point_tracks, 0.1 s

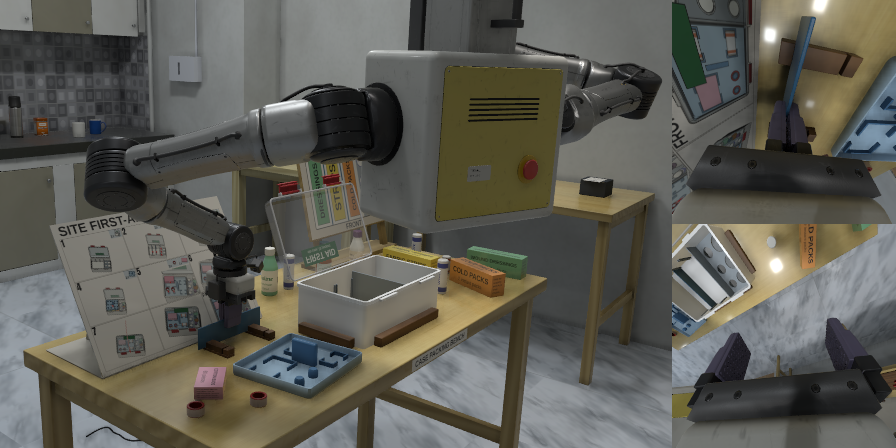R 354 -230 1670, -3 97 23, 83 -10 54, 94. L -222 201 1471, -3 97 23, 79 17 -59, 2. Base. Camera 588, 3 -97 -23
0: (487.5, 75.1, 1.642)
1: (465.9, 127.2, 1.639)
2: (500.2, 125.9, 1.701)
10: (229.2, 263.9, 1.444)
11: (233.1, 320.0, 1.465)
12: (225.6, 317.4, 1.478)
base: (0.000, 0.000, 0.000)

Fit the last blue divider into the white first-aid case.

10: (229.2, 260.2, 1.442)
11: (232.7, 316.3, 1.464)
12: (226.0, 314.0, 1.475)
